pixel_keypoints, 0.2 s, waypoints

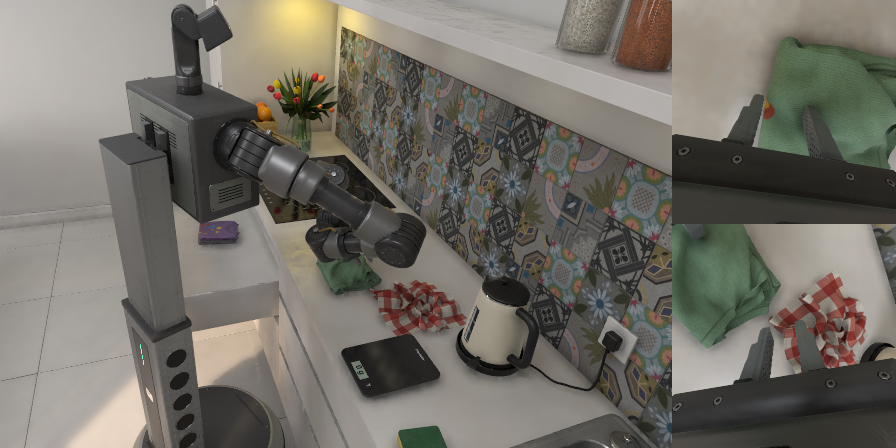R 84 108 1490, 43 56 71, 89 -39 -23, 26. L 22 103 1701, 10 83 55, 35 48 -80, 46. Base. Camera 1323, 6 -87 -50

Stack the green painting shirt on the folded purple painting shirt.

R510520500520556500534548500 L502503503509554503502539503 B500500500
